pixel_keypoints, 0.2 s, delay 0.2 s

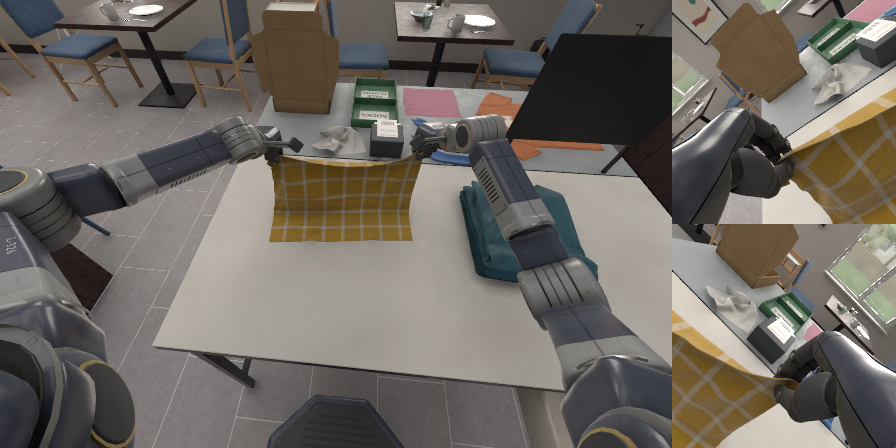R 224 -183 756, -4 41 91, -18 -90 40, 0, tips 15 46 122, 22 56 125, 4 54 124, -13 51 121, -28 53 109. L -158 -171 747, 1 40 91, -6 91 -40, 0, tips 17 -47 121, 22 -59 125, 4 -54 123, -12 -53 121, -28 -55 109. Base. Head 5 52. Camera 1492, 0 -61 -79

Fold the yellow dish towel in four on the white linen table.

R592372551t502512494i499490496m500496498r500500500l500501500 L432379552t501490495i499511496m500502499r500500500l500500500 B500500500
